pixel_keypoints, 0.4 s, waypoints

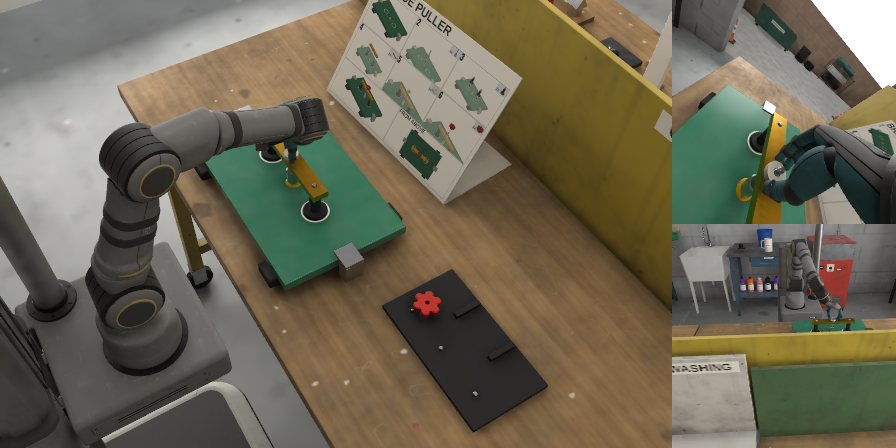R -87 -141 1420, -5 61 79, -16 -79 59, 25, tips 13 20 105, 18 58 106, 3 57 105. Base. Camera 1176, 0 -61 -79

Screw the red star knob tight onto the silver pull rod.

R469327465471409471467362477t499486500i500515500m500515500 B500500500
